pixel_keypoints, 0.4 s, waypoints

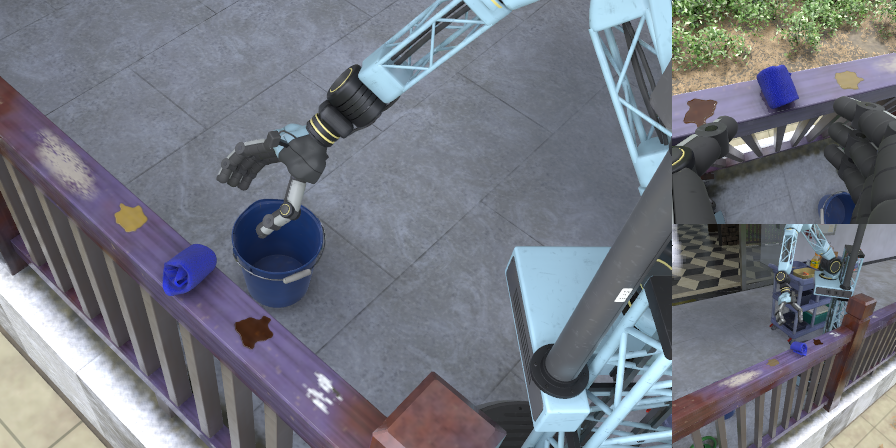R -155 -42 1471, -70 65 31, -48 -74 47, 100, tips 0 -63 176, 30 60 178, 0 60 178, -30 60 178. Camera 2263, 6 -59 -81

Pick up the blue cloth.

R412426493391535491355466491t500500500i500500500m500500500r500500500
